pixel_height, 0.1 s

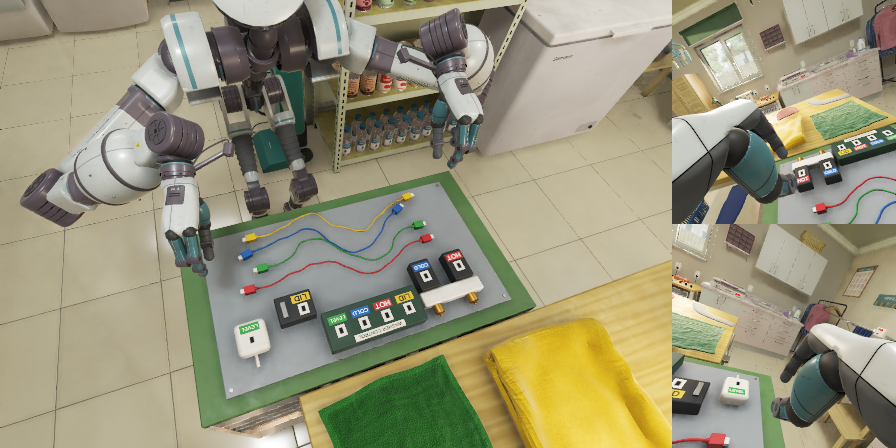R -231 665 321, 17 89 -43, -2 -43 -90, 15, tips 21 32 153, 23 81 155, 9 55 92. L 275 579 549, -3 92 -40, -44 35 83, 15, tips 22 -32 153, 23 -80 154, 8 -54 92. Base. Camera 840, 4 85 53, 100 -5 0

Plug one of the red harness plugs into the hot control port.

R214263156504498519499t500502501i500501499m500500501 L448162238512500486498t500498500i500502500m500501500 B500500500
